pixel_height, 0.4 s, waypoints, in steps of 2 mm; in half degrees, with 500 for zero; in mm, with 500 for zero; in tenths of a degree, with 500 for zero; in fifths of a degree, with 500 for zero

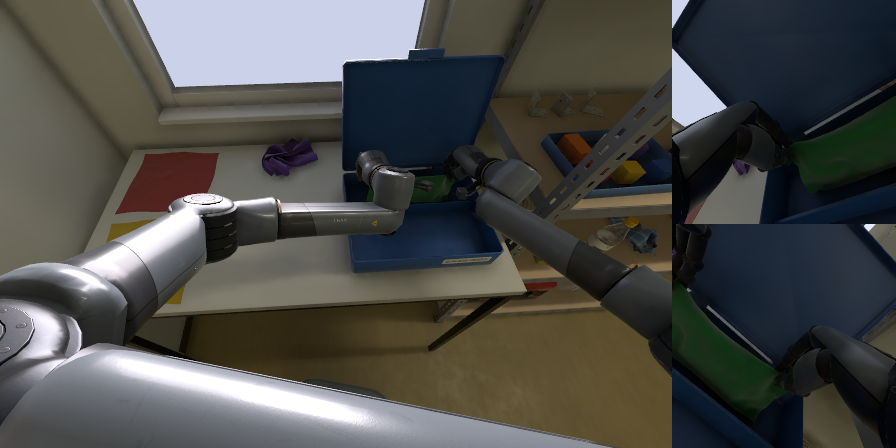R 309 569 548, -4 94 35, -19 -35 92, 0, tips 16 39 124, 24 53 125, 6 50 125, -13 48 121. L 96 574 539, -7 94 33, 20 34 -92, 0, tips 16 -38 125, 24 -54 125, 6 -52 127, -13 -48 121. Base. Head 10 56. Camera 1479, 0 83 56, 100 0 0

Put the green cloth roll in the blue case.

R447189438492500499500t504527488i499485493m500491495r500500500 L370192436492500499500t505469487i499516492m500512493r499499500 B500500500
